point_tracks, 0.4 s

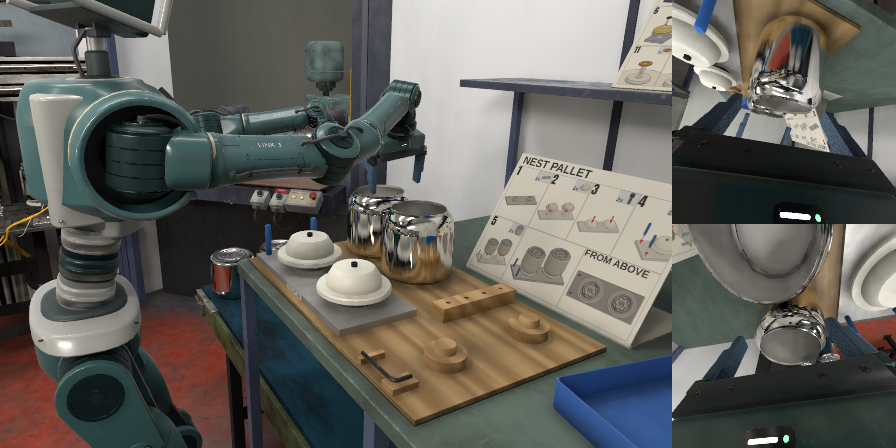R 137 -97 1234, -2 83 56, -90 24 -38, 110. L 44 -134 1376, 46 80 -37, 79 -19 58, 110. Base. Camera 497, 0 -95 -31
0: (398.4, 133.7, 1.166)
1: (417.3, 175.6, 1.259)
2: (369.6, 187.2, 1.209)
10: (330.7, 137.1, 1.421)
11: (370.9, 168.3, 1.414)
12: (332.2, 174.8, 1.338)
base: (0.000, 0.000, 0.000)

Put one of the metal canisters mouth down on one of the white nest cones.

0: (398.7, 138.6, 1.169)
1: (417.8, 179.9, 1.261)
2: (370.3, 191.9, 1.212)
10: (330.9, 143.9, 1.430)
11: (372.2, 172.8, 1.417)
12: (333.6, 179.5, 1.341)
